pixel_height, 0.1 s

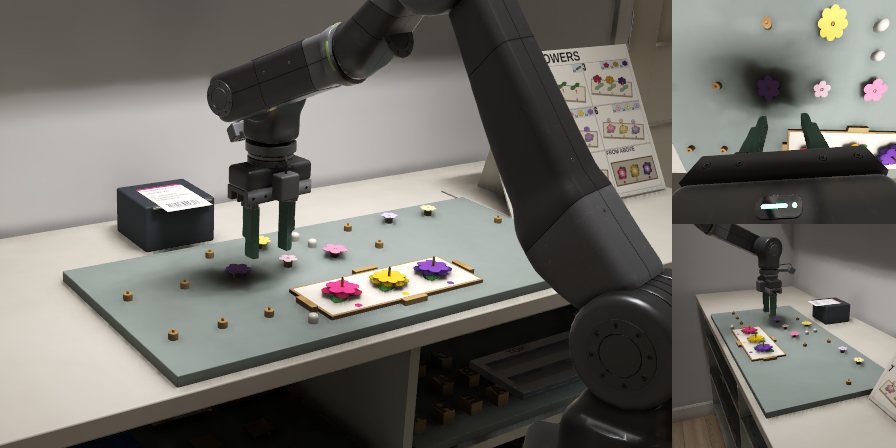R -68 523 1356, 1 100 -1, 75 0 66, 47. Base. Camera 597, 2 34 94, 100 -5 0

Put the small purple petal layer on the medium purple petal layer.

R247242070500507501500 B500500500
